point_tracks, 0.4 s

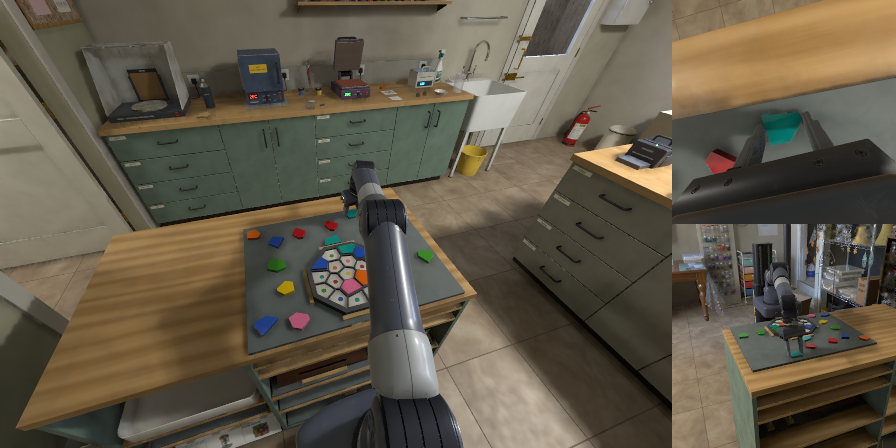R 68 -52 1038, -11 55 83, 93 -24 28, 53. Base. Camera 1532, 0 -75 -66
0: (357.0, 190.8, 0.939)
1: (343.5, 212.3, 1.028)
2: (359.8, 208.2, 1.048)
base: (0.000, 0.000, 0.000)

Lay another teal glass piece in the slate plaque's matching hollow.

0: (357.3, 187.0, 0.926)
1: (343.9, 208.9, 1.016)
2: (359.7, 205.0, 1.035)
